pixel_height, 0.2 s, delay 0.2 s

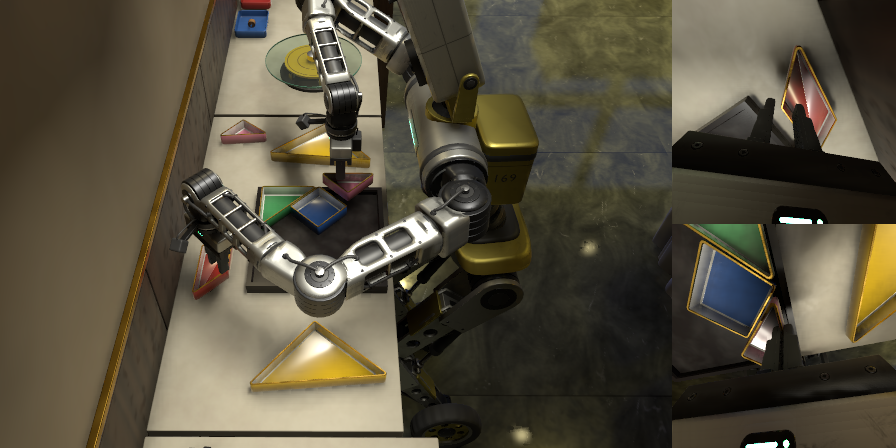R 11 998 1078, 0 100 1, 0 -1 100, 2. L -241 1016 827, 0 100 0, -69 0 73, 24. Base. Camera 1085, 0 74 68, 100 0 0

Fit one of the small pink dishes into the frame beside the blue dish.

R340173083500500500498 L218262065500499500500 B500500500
